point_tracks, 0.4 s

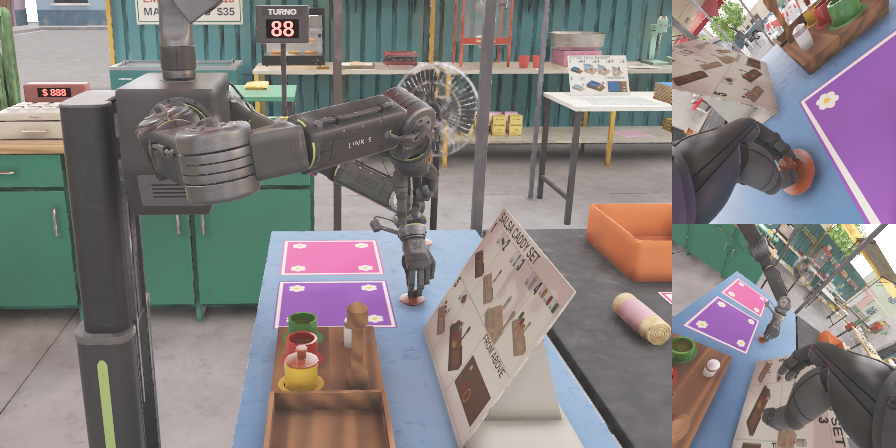R 116 -15 1191, 0 95 31, 31 -29 91, 44, tips 13 11 104, 20 67 105, 5 68 105, -8 34 56, -17 33 50. L 171 150 1635, 0 95 31, -20 -30 93, 10, tips 12 -28 104, 20 -49 106, 5 -51 105, -8 -34 53, -17 -33 48. Base. Camera 670, 0 -95 -31
0: (408.0, 141.4, 1.155)
1: (401.4, 219.6, 1.162)
2: (409.9, 208.6, 1.221)
3: (0.013, 0.011, 0.104)
4: (0.020, 0.067, 0.105)
5: (0.005, 0.068, 0.105)
6: (-0.008, 0.034, 0.056)
7: (-0.017, 0.033, 0.050)
10: (412.9, 239.5, 1.598)
11: (409.2, 287.5, 1.649)
12: (413.2, 292.7, 1.621)
13: (0.012, -0.028, 0.104)
14: (0.020, -0.049, 0.106)
15: (0.005, -0.051, 0.105)
16: (-0.008, -0.034, 0.053)
17: (-0.017, -0.033, 0.048)
base: (0.000, 0.000, 0.000)

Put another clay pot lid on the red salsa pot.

0: (408.0, 141.4, 1.155)
1: (401.3, 219.5, 1.162)
2: (409.9, 208.5, 1.221)
3: (0.012, 0.010, 0.104)
6: (-0.008, 0.034, 0.055)
10: (412.6, 217.2, 1.576)
11: (409.5, 267.4, 1.622)
12: (412.1, 270.7, 1.604)
13: (0.013, -0.036, 0.103)
14: (0.019, -0.043, 0.104)
15: (0.005, -0.047, 0.104)
16: (-0.008, -0.034, 0.051)
17: (-0.018, -0.033, 0.045)
